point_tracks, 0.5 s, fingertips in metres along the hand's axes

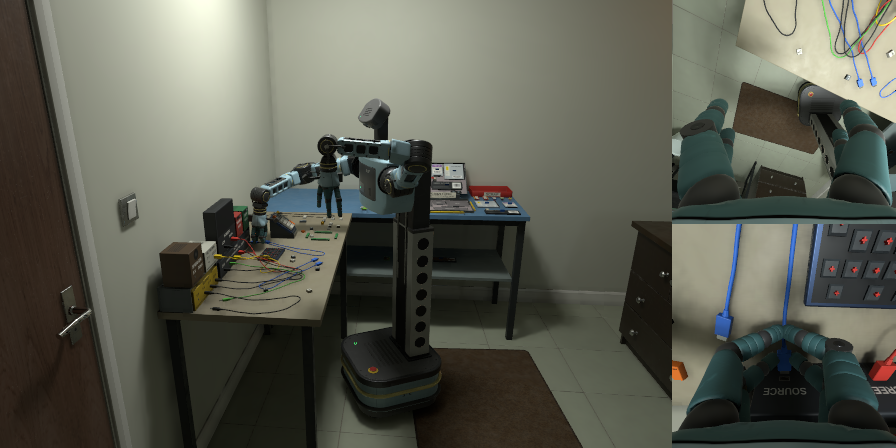R -356 79 2211, -7 94 32, -13 31 -94, 0, tips 19 -6 128, 19 4 128, -19 13 130, -19 -13 130. L -24 -54 1652, 1 95 31, -30 -29 91, 112, tips 19 66 131, 19 -66 131, -19 -66 131, -19 66 131. Base. Camera 1600, -1 -95 -31
0: (258.8, 215.5, 2.172)
1: (259.0, 239.2, 2.221)
2: (257.8, 240.7, 2.202)
3 thumb: (0.019, -0.006, 0.128)
4 index: (0.019, 0.004, 0.128)
5 middle: (-0.019, 0.013, 0.130)
6 ring: (-0.019, -0.013, 0.130)
10: (327.6, 173.6, 1.615)
11: (323.0, 202.7, 1.712)
12: (333.8, 212.8, 1.592)
13 thumb: (0.019, 0.066, 0.131)
14 index: (0.019, -0.066, 0.131)
15 middle: (-0.019, -0.066, 0.131)
16 ring: (-0.019, 0.066, 0.131)
base: (0.000, 0.000, 0.000)

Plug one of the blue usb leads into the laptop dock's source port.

0: (256.6, 215.3, 2.174)
1: (256.9, 239.1, 2.222)
2: (255.7, 240.6, 2.203)
3 thumb: (0.019, 0.019, 0.110)
4 index: (0.019, -0.031, 0.096)
5 middle: (-0.019, -0.031, 0.094)
6 ring: (-0.019, 0.032, 0.092)
10: (327.5, 173.6, 1.615)
11: (322.9, 202.7, 1.712)
12: (333.7, 212.8, 1.592)
